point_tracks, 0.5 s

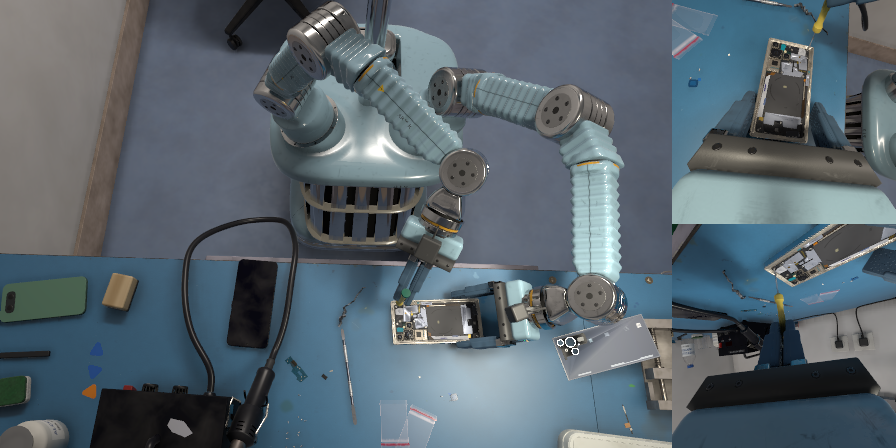R 114 116 844, -37 88 29, 90 42 -14, 8. L 226 169 906, -75 24 61, -3 -94 34, 77. Camera 930, 1 -34 -94
0: (434.7, 229.4, 0.809)
1: (396.0, 289.3, 0.846)
2: (411.3, 296.7, 0.842)
10: (528.6, 308.7, 0.833)
11: (459.0, 291.2, 0.923)
12: (465.3, 346.2, 0.890)

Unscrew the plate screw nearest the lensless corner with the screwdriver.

0: (414.8, 224.9, 0.814)
1: (395.6, 292.4, 0.848)
2: (407.7, 294.4, 0.847)
10: (528.8, 308.8, 0.833)
11: (459.4, 293.9, 0.921)
12: (465.0, 343.3, 0.891)
